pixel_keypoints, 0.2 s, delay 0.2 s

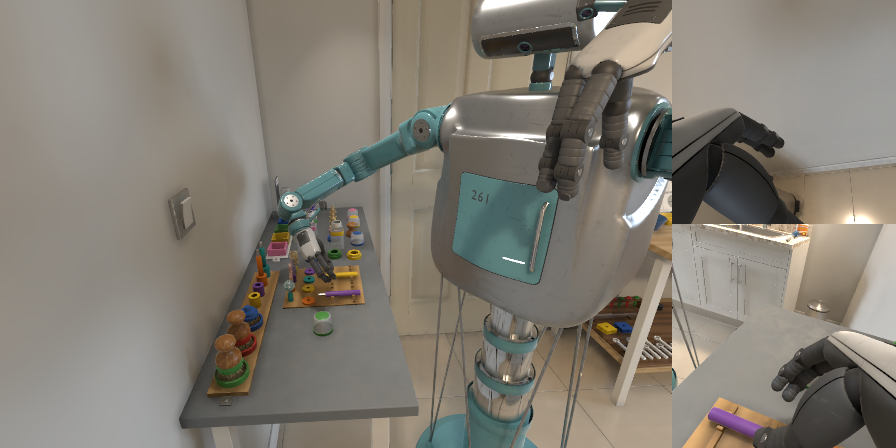R -16 133 967, 55 77 32, -1 39 -92, 38, tips 15 20 124, 24 73 125, 7 73 126. L 224 -50 308, 5 93 37, 82 -25 52, 96, tips 15 12 123, 21 -106 124, 4 -106 125. Base. Camera 570, -5 -93 -37

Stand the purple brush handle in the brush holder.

R471535506497572504498588504t500500500i500500500m500500500 L782183500 B500500500
